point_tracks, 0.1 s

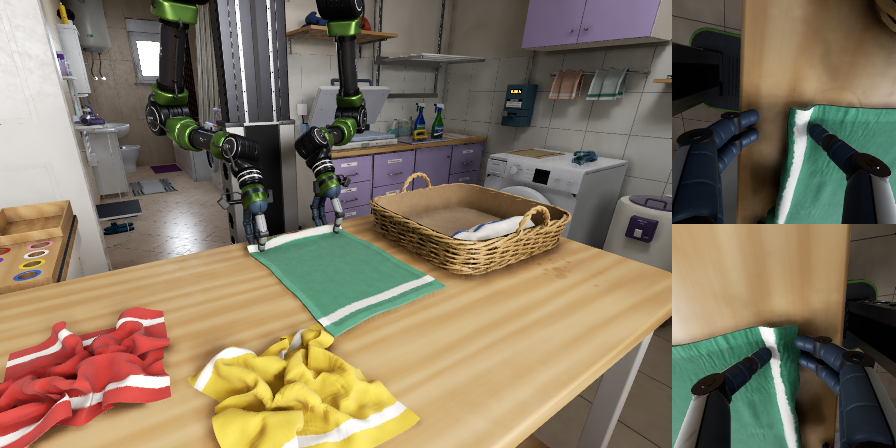R -198 48 883, 2 94 33, -50 -28 82, 27, tips 0 -22 145, 12 20 146, -12 24 146. L -22 2 1001, 2 94 33, 59 26 -77, 55, tips 0 36 145, 12 -35 147, -12 -35 147. Base. Camera 1263, 0 -93 -36
0: (252.9, 196.0, 0.843)
1: (260.4, 244.7, 0.864)
2: (254.6, 238.7, 0.903)
3: (0.000, -0.022, 0.145)
4: (0.012, 0.020, 0.146)
5: (-0.012, 0.024, 0.146)
10: (326.1, 182.8, 0.961)
11: (335.1, 227.1, 0.972)
12: (320.2, 220.4, 1.030)
13: (0.000, 0.036, 0.145)
14: (0.012, -0.035, 0.147)
15: (-0.012, -0.035, 0.147)
base: (0.000, 0.000, 0.000)

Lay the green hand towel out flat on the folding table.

0: (252.7, 191.7, 0.840)
1: (260.5, 241.0, 0.859)
2: (254.2, 234.6, 0.901)
3: (0.000, -0.026, 0.146)
4: (0.012, 0.024, 0.147)
5: (-0.012, 0.026, 0.147)
10: (326.1, 179.1, 0.957)
11: (334.3, 223.2, 0.971)
12: (320.9, 217.4, 1.022)
13: (0.000, 0.028, 0.144)
14: (0.012, -0.029, 0.146)
15: (-0.012, -0.030, 0.146)
